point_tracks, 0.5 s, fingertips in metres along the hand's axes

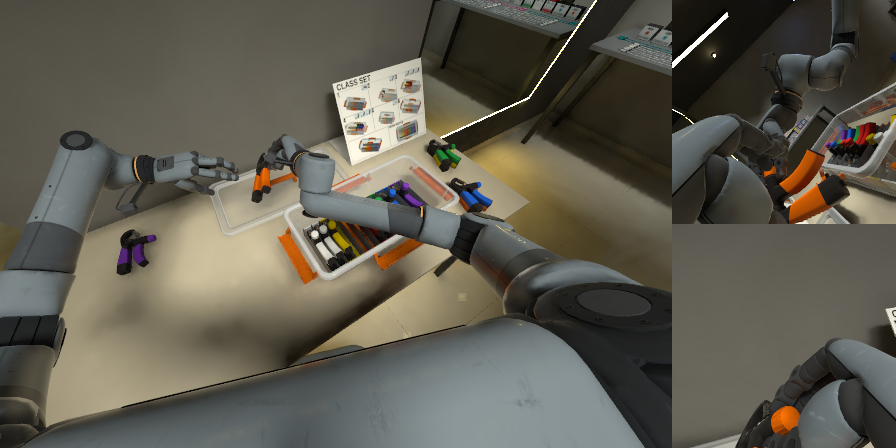R -178 -179 641, -70 18 69, 9 -94 33, 14, tips 16 28 123, 25 60 125, 6 57 125, -14 42 56. L -302 -107 598, 57 17 81, -80 36 48, 93, tips 17 8 123, 29 -102 125, 6 -101 125, -13 -41 62. Base. Camera 661, 0 -56 -83
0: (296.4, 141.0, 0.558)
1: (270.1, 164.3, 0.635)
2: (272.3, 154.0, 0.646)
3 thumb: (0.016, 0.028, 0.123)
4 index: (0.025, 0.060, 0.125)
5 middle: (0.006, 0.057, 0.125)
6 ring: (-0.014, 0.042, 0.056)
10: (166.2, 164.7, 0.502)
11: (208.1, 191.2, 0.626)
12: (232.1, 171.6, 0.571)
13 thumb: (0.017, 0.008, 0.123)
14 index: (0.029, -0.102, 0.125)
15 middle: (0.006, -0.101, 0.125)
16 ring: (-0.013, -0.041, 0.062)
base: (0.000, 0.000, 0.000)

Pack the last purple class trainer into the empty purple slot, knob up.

0: (318.7, 130.8, 0.535)
1: (304.1, 168.6, 0.623)
2: (302.6, 162.9, 0.632)
3 thumb: (0.021, 0.061, 0.110)
4 index: (0.023, 0.041, 0.118)
5 middle: (0.006, 0.043, 0.117)
6 ring: (-0.013, 0.042, 0.056)
10: (123.1, 192.7, 0.503)
11: (159.6, 218.6, 0.624)
12: (192.1, 200.5, 0.600)
13 thumb: (0.017, 0.011, 0.122)
14 index: (0.029, -0.104, 0.124)
15 middle: (0.006, -0.104, 0.124)
16 ring: (-0.013, -0.041, 0.066)
